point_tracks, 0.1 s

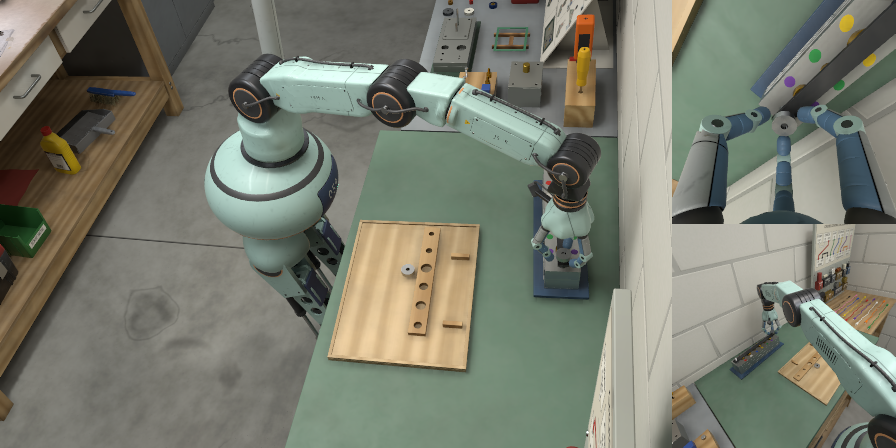R 453 58 1446, 16 67 73, 99 -15 -8, 36, tips 0 -26 147, 23 13 147, -23 13 147. Base. Camera 1270, -16 -67 -72
0: (567.2, 211.2, 1.359)
1: (548.4, 254.3, 1.448)
2: (577.1, 250.2, 1.444)
3: (0.000, -0.026, 0.147)
4: (0.023, 0.013, 0.147)
5: (-0.023, 0.013, 0.147)
base: (0.000, 0.000, 0.000)

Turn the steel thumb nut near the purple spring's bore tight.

0: (567.2, 211.0, 1.358)
1: (552.2, 259.1, 1.438)
2: (573.2, 244.7, 1.453)
4: (0.022, 0.013, 0.147)
